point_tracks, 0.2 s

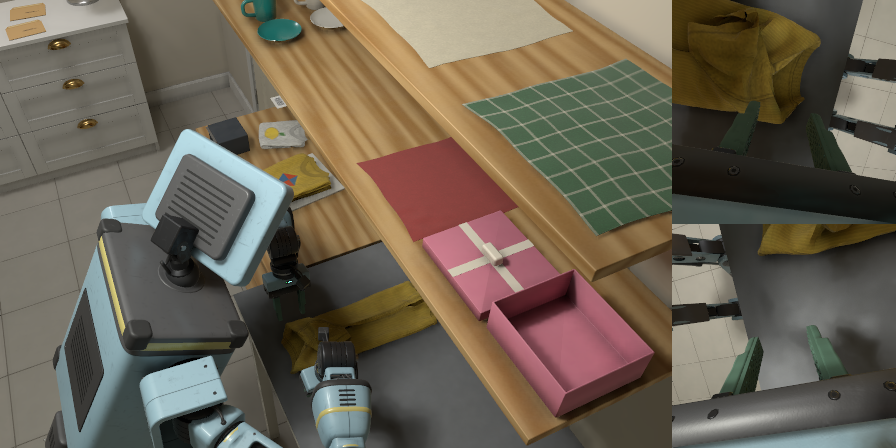R -37 382 1519, -18 50 85, 90 -25 34, 48. L -117 226 1676, 8 88 48, -92 25 -31, 51. Base. Camera 1449, -2 -71 -71
0: (327.8, 370.5, 1.418)
1: (305.6, 391.4, 1.507)
2: (332.2, 381.5, 1.531)
10: (284.4, 271.7, 1.619)
11: (276.7, 314.8, 1.665)
12: (302.6, 306.8, 1.687)
base: (0.000, 0.000, 0.000)

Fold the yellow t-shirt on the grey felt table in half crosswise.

0: (316.7, 361.4, 1.443)
1: (297.4, 381.8, 1.535)
2: (323.8, 371.6, 1.557)
10: (280.3, 272.6, 1.628)
11: (273.5, 315.9, 1.674)
12: (300.3, 307.0, 1.696)
